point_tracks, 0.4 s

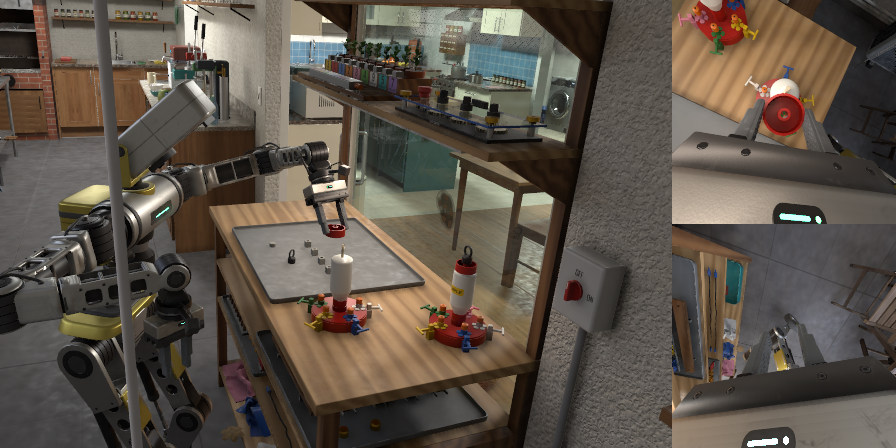R -324 288 1180, -5 94 35, -62 24 -74, 37. L -2 10 1538, 26 96 -10, -81 16 -56, 52. Base. Camera 796, 5 -94 -35
0: (173.1, 312.3, 1.139)
1: (187.1, 358.6, 1.201)
2: (164.0, 370.4, 1.159)
10: (322.6, 183.6, 1.550)
11: (323.0, 229.0, 1.517)
12: (345.2, 224.5, 1.558)
base: (0.000, 0.000, 0.000)

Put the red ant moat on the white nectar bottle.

0: (173.0, 312.1, 1.139)
1: (187.1, 358.3, 1.202)
2: (164.0, 370.1, 1.160)
10: (322.2, 184.8, 1.547)
11: (323.9, 229.9, 1.517)
12: (343.3, 226.1, 1.551)
